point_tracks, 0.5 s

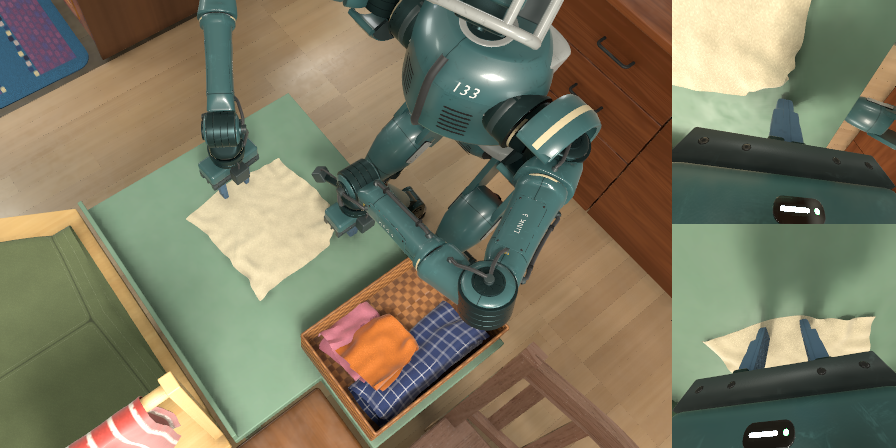R -211 -81 1349, -4 42 91, 74 -59 31, 43. L 31 10 1317, -4 41 91, 79 -54 28, 0. Base. Camera 1212, 4 -42 -91
0: (226.6, 154.1, 1.240)
1: (221.0, 192.8, 1.339)
2: (245.2, 175.2, 1.359)
10: (354.2, 202.0, 1.207)
11: (354.2, 225.3, 1.319)
12: (346.4, 230.7, 1.314)
base: (0.000, 0.000, 0.000)

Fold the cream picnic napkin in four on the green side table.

0: (226.5, 154.7, 1.243)
1: (221.0, 193.1, 1.342)
2: (245.2, 175.5, 1.362)
10: (340.8, 202.6, 1.175)
11: (345.6, 224.1, 1.290)
12: (331.3, 234.4, 1.280)
